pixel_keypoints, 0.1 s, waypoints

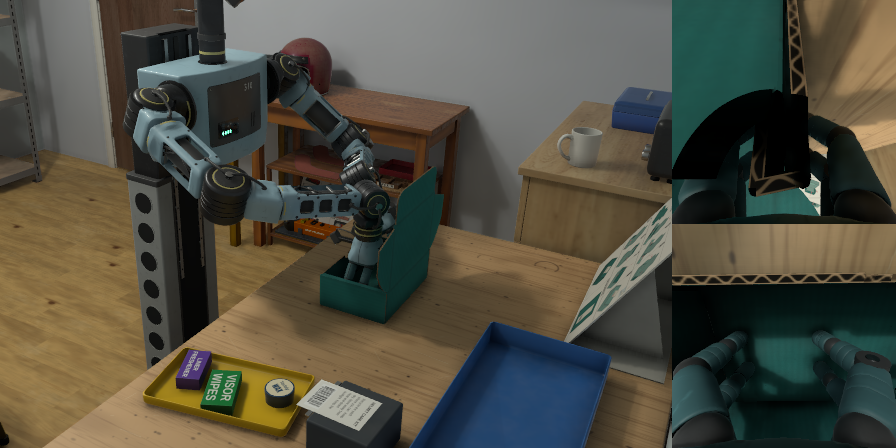R 66 148 1553, -2 91 42, 48 -36 80, 62, tips 19 -43 131, 19 35 131, -19 40 131, -19 -40 131. L 166 81 1655, 52 85 7, 49 -36 80, 6, tips 19 9 131, 19 -13 132, -19 -12 130, -19 11 131. Base. Camera 798, 3 -91 -42

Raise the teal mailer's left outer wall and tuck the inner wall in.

R531530503519614500536590504t500501500i500507501m500501501r500498501 L544485498570548498567552501t500493498i500506499m500503501r500499500 B500500500
